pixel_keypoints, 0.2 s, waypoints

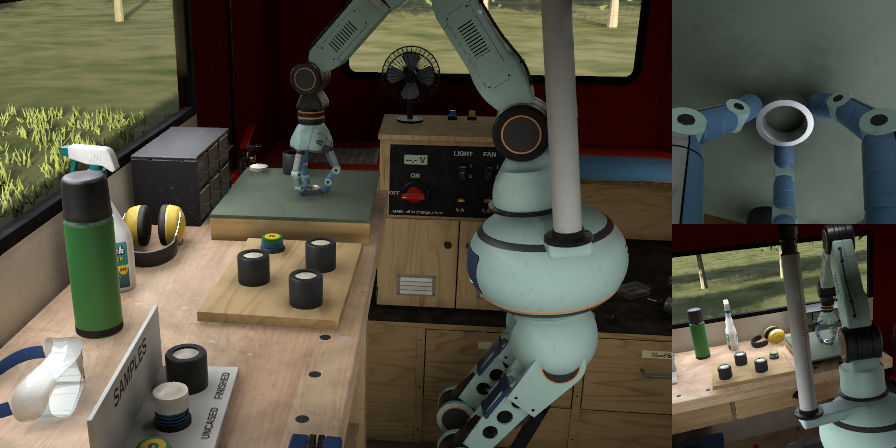R -55 -85 1864, 0 94 33, -99 -4 11, 43, tips 0 -29 147, 26 15 147, -26 15 147. Base. Camera 609, 0 -94 -33

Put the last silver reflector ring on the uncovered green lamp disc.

R475367500486444501465443500t500506498i492496497m508495497 B500500500
